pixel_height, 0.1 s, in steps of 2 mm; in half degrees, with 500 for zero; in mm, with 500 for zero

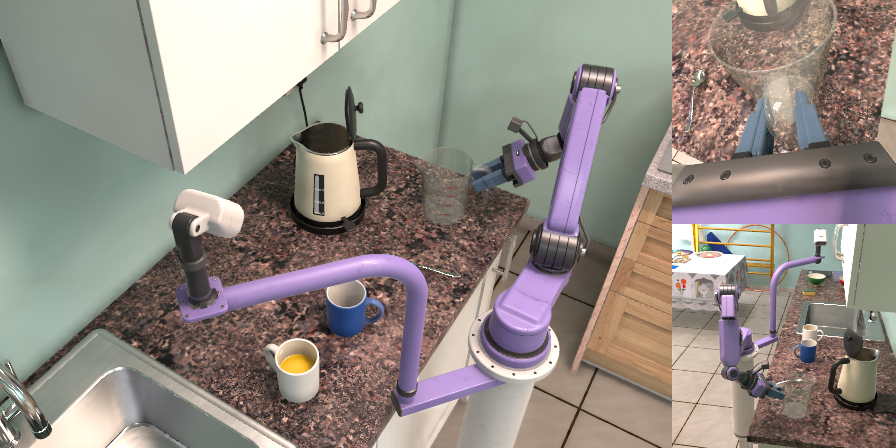R 314 1022 1209, -82 57 8, 10 0 100, 26. Camera 2039, -1 69 72, 100 1 0

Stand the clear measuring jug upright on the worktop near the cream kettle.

R477181505500500501474
